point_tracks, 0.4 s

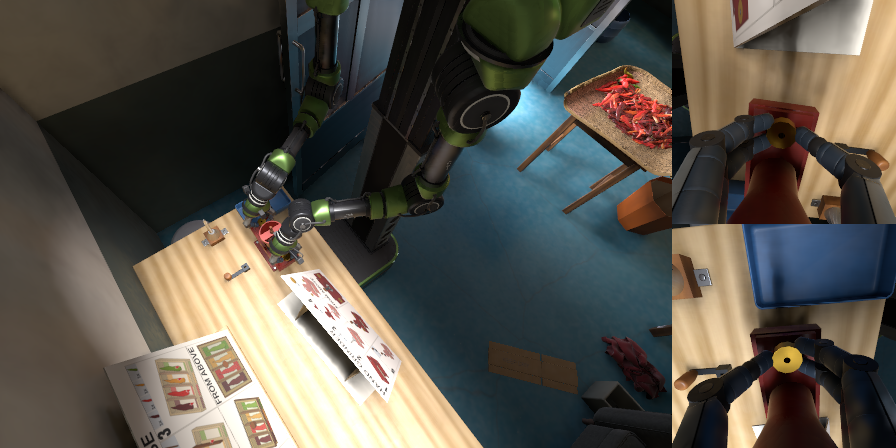R -264 -8 1145, -8 42 90, 80 -52 31, 20, tips 0 -18 144, 12 19 146, -12 20 146. L -170 109 1099, -8 42 91, -77 56 -32, 20, tips 0 19 144, 12 -19 146, -12 -19 146. Base. Camera 1963, 8 -42 -91
0: (254.9, 204.7, 1.037)
1: (254.8, 223.7, 1.139)
2: (264.7, 217.8, 1.152)
3: (0.000, -0.018, 0.144)
4: (0.012, 0.019, 0.146)
5: (-0.012, 0.020, 0.146)
10: (282.3, 242.4, 0.991)
11: (279.8, 258.8, 1.093)
12: (289.5, 251.8, 1.106)
13: (0.000, 0.019, 0.144)
14: (0.012, -0.019, 0.146)
15: (-0.012, -0.019, 0.146)
base: (0.000, 0.000, 0.000)

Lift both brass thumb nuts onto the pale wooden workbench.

0: (254.2, 203.4, 1.028)
1: (256.1, 221.6, 1.133)
2: (262.4, 217.8, 1.141)
3: (0.000, -0.005, 0.139)
4: (0.012, 0.005, 0.142)
5: (-0.012, 0.007, 0.142)
10: (282.1, 241.0, 0.982)
11: (281.5, 256.4, 1.087)
12: (287.7, 252.0, 1.095)
13: (0.000, 0.005, 0.139)
14: (0.012, -0.008, 0.143)
15: (-0.012, -0.007, 0.142)
